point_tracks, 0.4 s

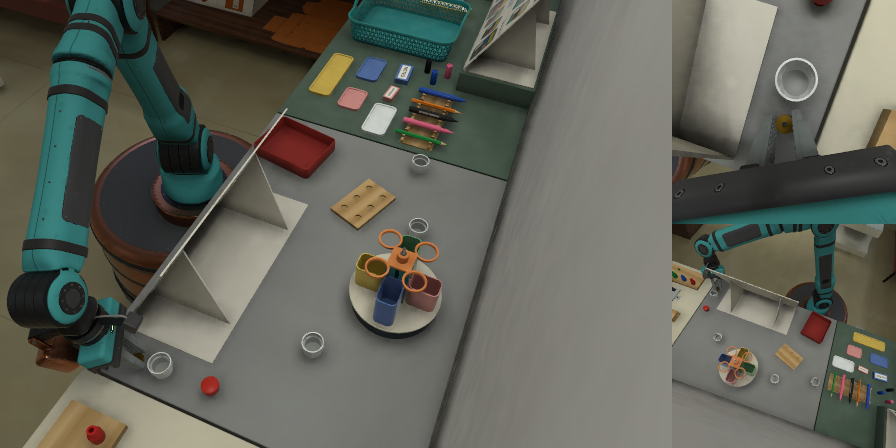R -356 237 966, 30 57 77, 13 77 -62, 20. Base. Camera 932, 3 -63 -78
0: (92.9, 327.3, 0.874)
1: (137.0, 345.4, 0.978)
2: (134.9, 365.9, 0.953)
base: (0.000, 0.000, 0.000)

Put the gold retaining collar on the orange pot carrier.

0: (97.2, 323.7, 0.804)
1: (142.8, 339.5, 0.911)
2: (145.6, 349.9, 0.900)
